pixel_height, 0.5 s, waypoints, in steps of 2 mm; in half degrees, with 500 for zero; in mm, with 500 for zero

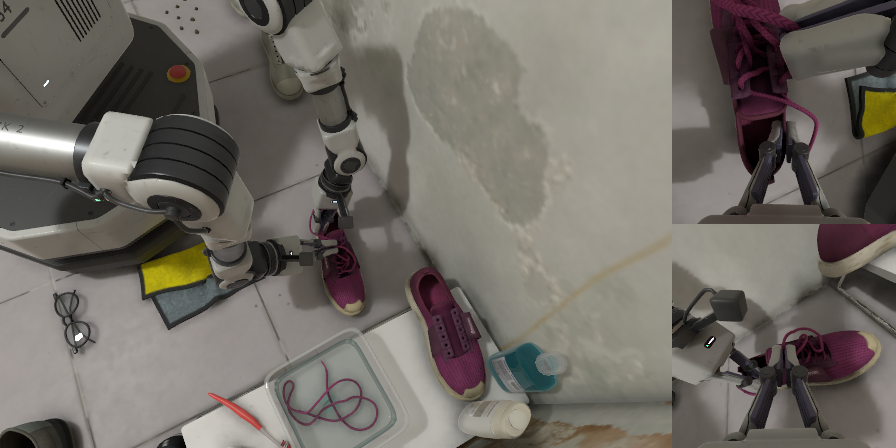R 30 819 308, 80 49 35, 15 41 -90, 2. L 11 883 382, -20 93 -30, -95 -26 -16, 4. Camera 947, 5 91 40, 100 -5 0

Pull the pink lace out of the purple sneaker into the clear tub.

R328246065501499500498 L319226031499500500497
